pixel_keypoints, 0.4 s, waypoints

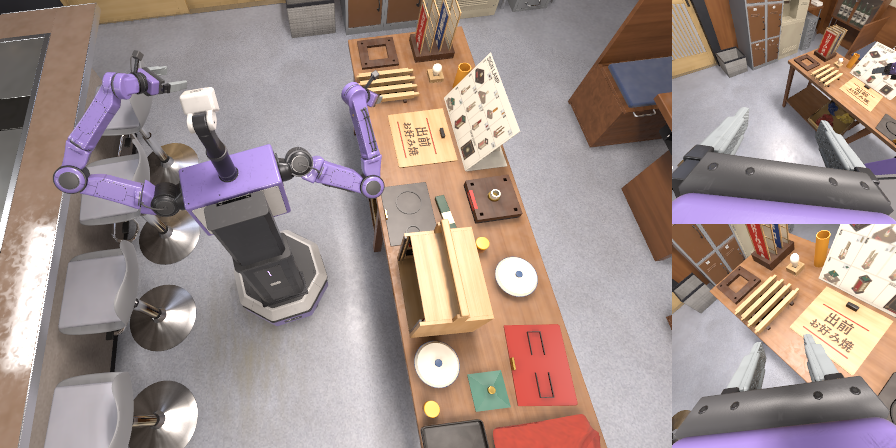R 147 -511 1629, 39 -28 88, 84 50 -22, 54. L -575 -517 1445, 55 -39 74, 77 58 -26, 94. Base. Camera 1602, -4 -41 -91

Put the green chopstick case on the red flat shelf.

R548322526560322518568342510 L308288500 B500500500
